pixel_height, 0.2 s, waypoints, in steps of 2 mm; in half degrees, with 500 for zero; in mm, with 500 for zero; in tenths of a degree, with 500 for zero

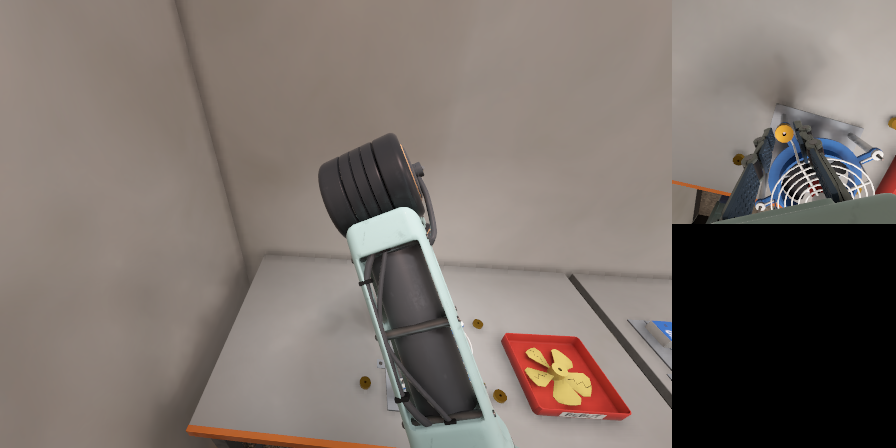R 171 657 484, 1 100 0, 90 0 44, 35. Base. Camera 1575, 0 59 81, 100 0 0

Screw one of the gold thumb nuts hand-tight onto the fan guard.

R396311459499389501500 B500500500
